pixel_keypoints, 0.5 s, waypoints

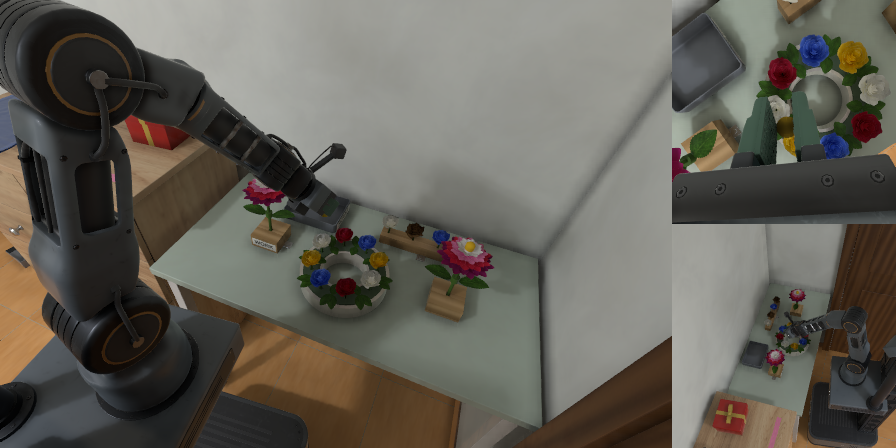R -20 -43 772, 47 33 82, 66 49 -57, 18. Camera 720, 5 -72 -69

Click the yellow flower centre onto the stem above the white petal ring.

R404388524439415519444421534
